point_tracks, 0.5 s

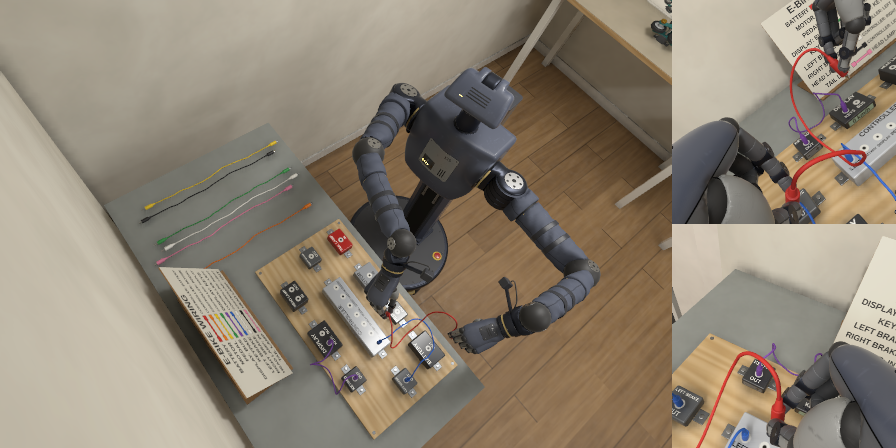R 147 244 1235, 24 63 74, -74 61 -28, 0, tips 16 42 122, 15 63 128, 7 45 63, -10 43 56, -21 38 54. L 331 305 1232, -34 33 88, 87 -23 43, 0, tips 14 -37 122, 18 -58 124, 6 -45 63, -10 -42 56, -21 -38 54. Base. Camera 1448, 12 -43 -89
0: (380.5, 287.8, 1.147)
1: (390.2, 308.1, 1.238)
2: (385.1, 312.9, 1.233)
3: (0.016, 0.042, 0.122)
4: (0.015, 0.063, 0.128)
5: (0.007, 0.045, 0.063)
6: (-0.010, 0.043, 0.056)
7: (-0.021, 0.038, 0.054)
10: (481.8, 327.8, 1.126)
11: (457.0, 331.7, 1.236)
12: (451.5, 334.1, 1.228)
13: (0.014, -0.037, 0.122)
14: (0.018, -0.058, 0.124)
15: (0.006, -0.045, 0.063)
16: (-0.010, -0.042, 0.056)
17: (-0.021, -0.038, 0.054)
base: (0.000, 0.000, 0.000)

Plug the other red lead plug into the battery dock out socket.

0: (369.1, 296.6, 1.223)
1: (381.0, 318.0, 1.306)
2: (376.9, 323.1, 1.298)
3: (0.019, 0.063, 0.112)
4: (0.018, 0.041, 0.120)
6: (-0.010, 0.042, 0.057)
7: (-0.021, 0.038, 0.055)
10: (470.1, 349.7, 1.190)
11: (445.1, 339.1, 1.304)
12: (440.2, 343.0, 1.296)
13: (0.019, -0.058, 0.113)
14: (0.020, -0.036, 0.115)
15: (0.006, -0.044, 0.063)
16: (-0.011, -0.042, 0.056)
17: (-0.020, -0.038, 0.054)
base: (0.000, 0.000, 0.001)
